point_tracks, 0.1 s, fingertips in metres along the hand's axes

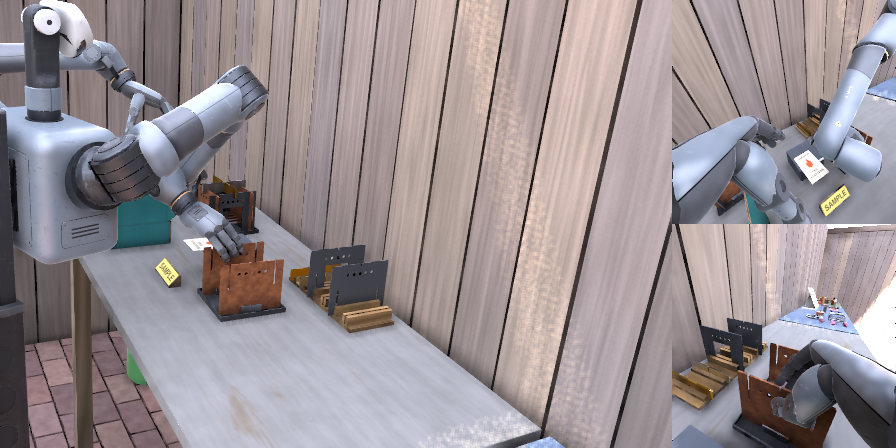R -242 58 1692, 45 75 48, 57 18 -80, 15, tips 17 31 123, 25 63 125, 6 62 124, -14 63 121. L -452 -226 1784, 9 99 -11, -95 5 -31, 96, tips 17 13 122, 29 -106 123, 6 -107 125, -18 -107 121. Camera 751, 10 -94 -33
0: (204.3, 208.6, 1.635)
1: (228.3, 246.2, 1.707)
2: (235.2, 249.3, 1.678)
3 thumb: (0.017, 0.031, 0.123)
4 index: (0.025, 0.063, 0.125)
5 middle: (0.006, 0.062, 0.124)
6 ring: (-0.014, 0.063, 0.121)
10: (148.7, 83.9, 1.797)
11: (127.3, 131.4, 1.766)
12: (175.7, 130.8, 1.802)
13 thumb: (0.017, 0.013, 0.122)
14 index: (0.029, -0.106, 0.123)
15 middle: (0.006, -0.107, 0.125)
16 ring: (-0.018, -0.107, 0.121)

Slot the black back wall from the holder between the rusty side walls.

0: (203.5, 204.8, 1.631)
1: (227.6, 242.7, 1.703)
2: (234.4, 245.7, 1.675)
